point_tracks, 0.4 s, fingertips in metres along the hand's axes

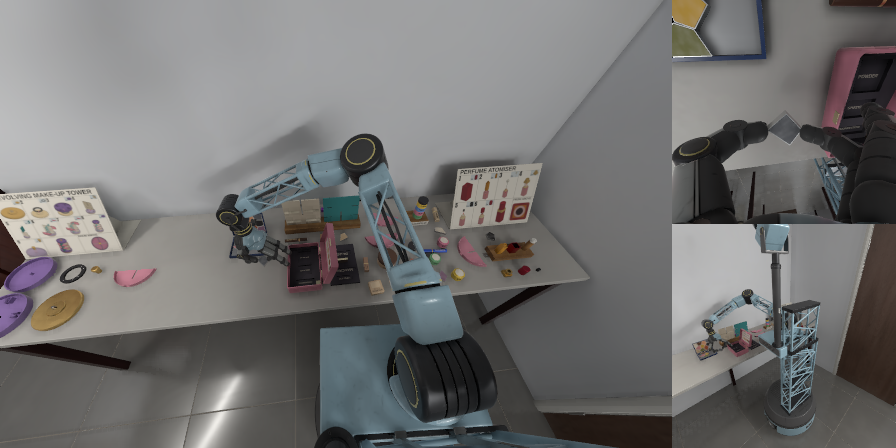R -306 152 937, 15 72 68, 99 -12 -9, 38, tips 0 -32 158, 30 106 171, 0 30 160, -30 106 170. Base. Camera 1705, 0 -63 -78
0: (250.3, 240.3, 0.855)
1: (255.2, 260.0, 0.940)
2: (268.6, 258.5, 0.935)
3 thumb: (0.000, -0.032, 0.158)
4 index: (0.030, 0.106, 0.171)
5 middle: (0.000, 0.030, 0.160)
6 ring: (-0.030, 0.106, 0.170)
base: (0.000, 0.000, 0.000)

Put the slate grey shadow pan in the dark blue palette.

0: (253.0, 231.9, 0.884)
1: (257.5, 250.5, 0.971)
2: (264.1, 254.7, 0.951)
3 thumb: (0.000, -0.030, 0.157)
4 index: (0.030, 0.106, 0.170)
5 middle: (0.000, 0.026, 0.159)
